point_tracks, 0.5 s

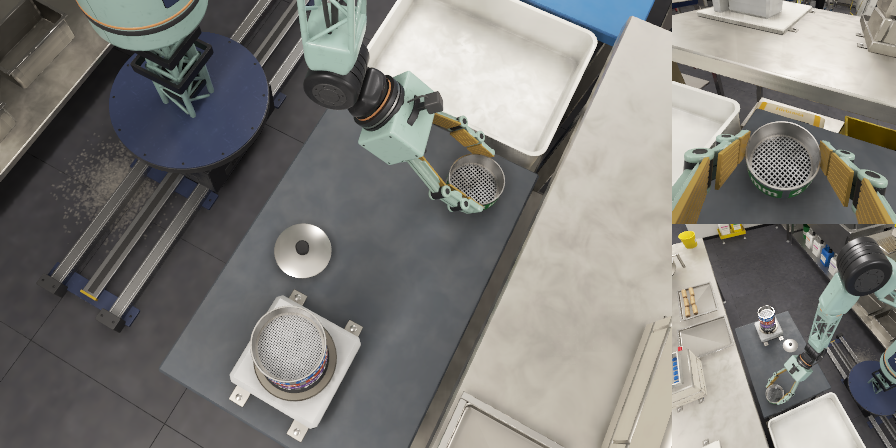R 250 -84 1031, 74 42 53, -28 90 -33, 100. Camera 983, 0 -35 -94
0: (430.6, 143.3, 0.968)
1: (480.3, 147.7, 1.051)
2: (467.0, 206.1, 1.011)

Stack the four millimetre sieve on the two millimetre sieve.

0: (423.8, 139.3, 0.919)
1: (476.5, 148.7, 0.999)
2: (462.0, 203.5, 0.963)
